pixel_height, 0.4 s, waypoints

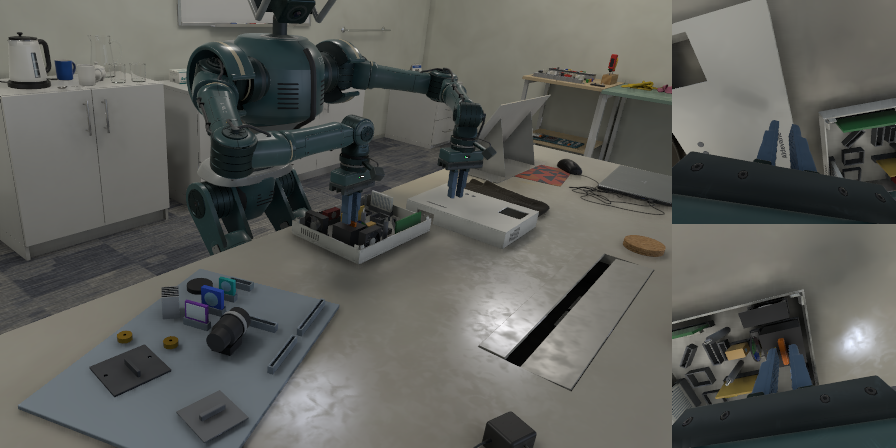R 70 492 1188, 1 100 -1, -67 0 -75, 16. L 355 474 1367, 1 100 0, -91 1 -40, 16. Base. Camera 578, 3 40 92, 100 -7 0

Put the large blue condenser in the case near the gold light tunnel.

R343219105501493500509 L455192104 B500500500
